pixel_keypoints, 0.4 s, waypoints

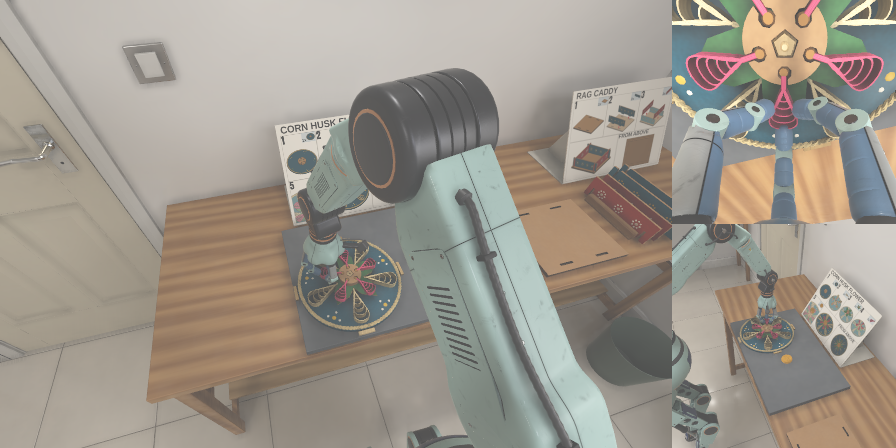R -28 121 808, 0 65 76, -55 63 -54, 20, tips 0 -18 147, 15 8 146, -16 9 146. Base. Camera 755, 0 -65 -76

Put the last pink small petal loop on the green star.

R487526499494559502483578497t500495500i504502500m496503500 B499500500
